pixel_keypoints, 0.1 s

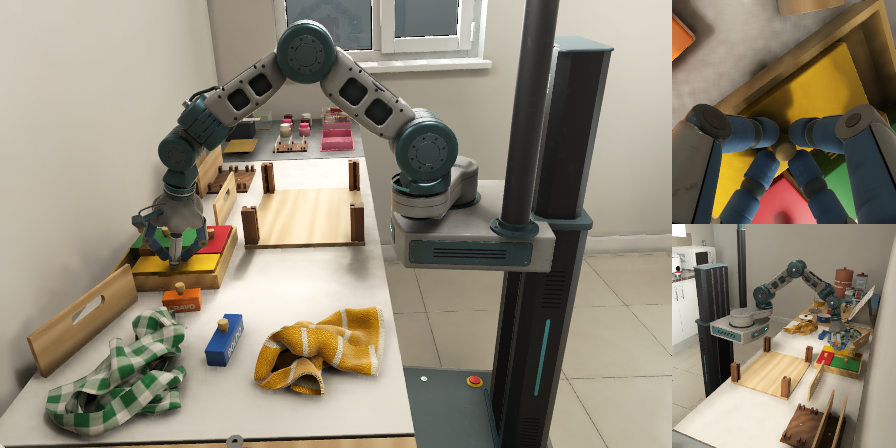R -344 65 1084, -24 79 57, -20 -61 77, 18, tips 0 -19 156, 18 0 156, 0 18 156, -19 0 156. Base. Camera 575, -4 -90 -43

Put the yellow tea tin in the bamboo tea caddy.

R342474499339553496339531503t500494501i506500501m500506501r493500501 B500500500
